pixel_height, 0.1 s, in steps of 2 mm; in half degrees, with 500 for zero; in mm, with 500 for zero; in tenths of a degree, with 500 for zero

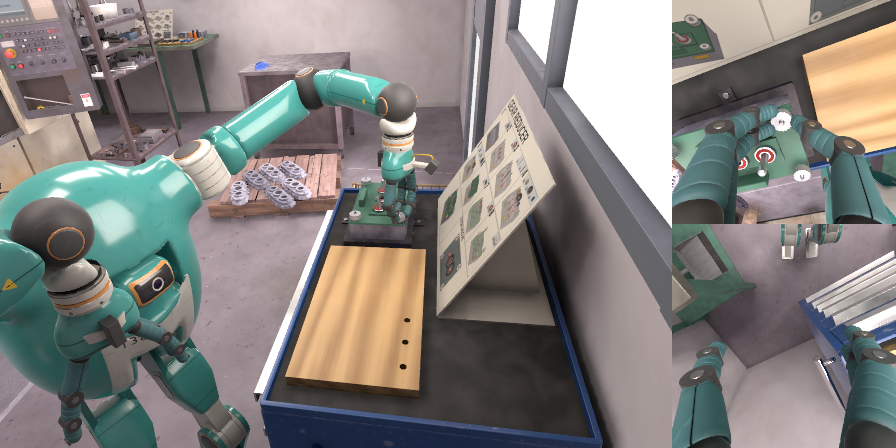R -303 460 388, 0 100 0, 59 0 80, 126, tips 0 -75 146, 12 74 147, -12 74 147. L 91 494 831, 0 100 0, -54 0 -84, 14, tips 0 16 145, 12 -15 146, -12 -17 146. Base. Camera 1534, -4 52 85, 100 8 0

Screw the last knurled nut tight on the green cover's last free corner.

R127386537i500500500 L397211520500501500486t500480490i500516493m500516493 B500500500
